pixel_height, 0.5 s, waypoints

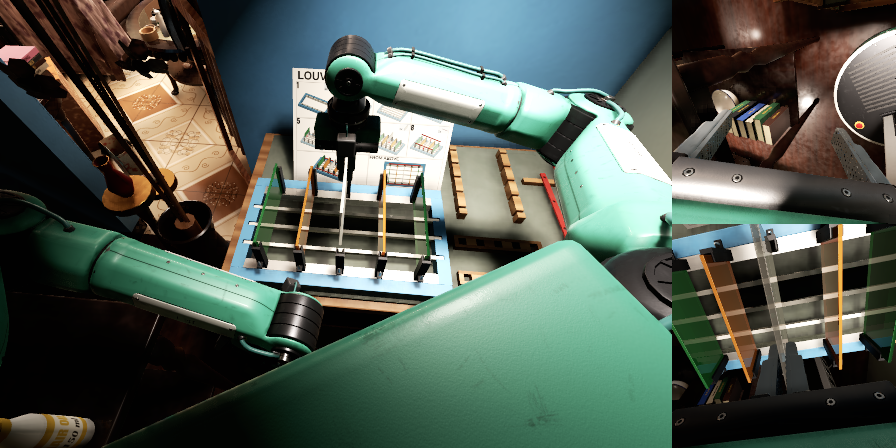R 19 466 439, -1 100 -7, 100 0 -9, 6. L -158 622 123, -48 87 -3, 82 44 -36, 110. Base. Head -24 56. Camera 712, 0 83 56, 100 0 0

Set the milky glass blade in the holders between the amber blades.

R344186201502501499494 L249358090 B500500500 E500500
